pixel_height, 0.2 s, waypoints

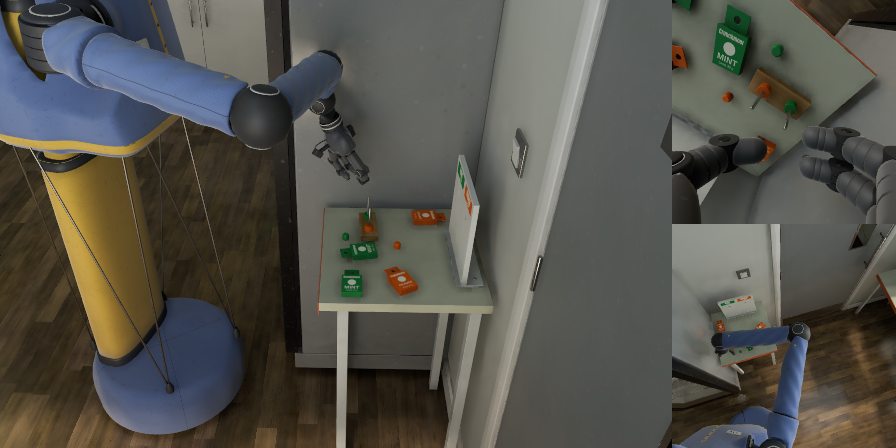R 61 906 1497, 37 93 5, -50 15 85, 30, tips 0 -27 159, 15 26 160, -15 26 160. Base. Camera 1073, 0 58 81, 100 0 0

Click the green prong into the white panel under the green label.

R362182148493484521501t500501500i500501500m500501500 B500500499
